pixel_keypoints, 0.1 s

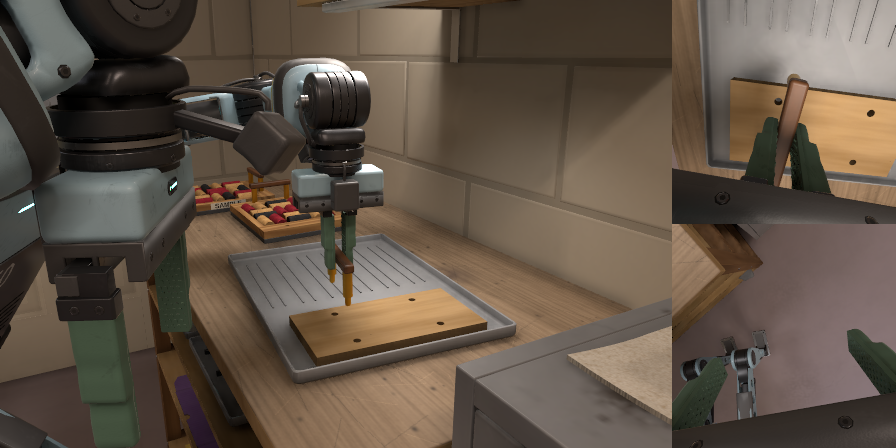R -112 81 338, 2 95 30, 3 30 -95, 110. L 4 46 755, 2 96 29, 96 -9 25, 13. Base. Camera 369, -2 -95 -30

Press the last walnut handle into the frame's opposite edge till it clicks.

R290406501 L494401556503526549489527557 B500500500
